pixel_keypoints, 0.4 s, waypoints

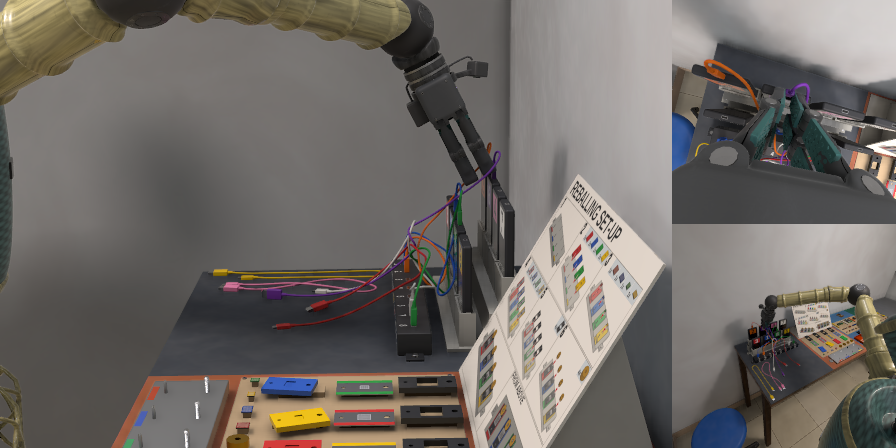R 207 -85 1660, 47 86 19, -3 23 -97, 10. Base. Camera 521, -3 -97 -23

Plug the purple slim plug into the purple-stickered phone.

R602308500637412504638419497 B500500500
